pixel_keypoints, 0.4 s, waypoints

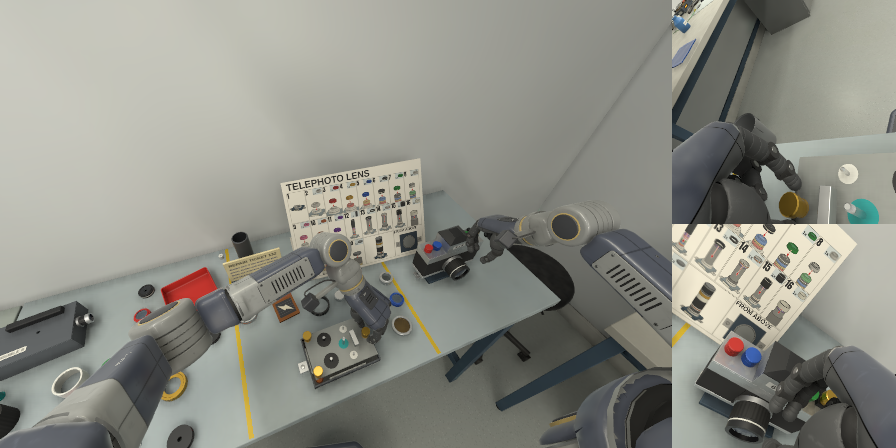R 344 69 651, 0 70 71, -28 -68 68, 21, tips 14 29 124, 23 64 125, 7 65 125, -10 40 66, -21 39 60. L 71 252 636, 0 71 71, -81 -42 42, 10, tips 6 -29 125, 25 -62 126, 6 -45 71, -10 -42 63, -21 -40 57. Base. Camera 702, 0 -71 -71

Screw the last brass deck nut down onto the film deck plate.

R663488500t500500500i500500501m500500500r500500500l500501499 L534621499526655496533662502t511493498i492507499m500500499r500500499l500500500 B500500500
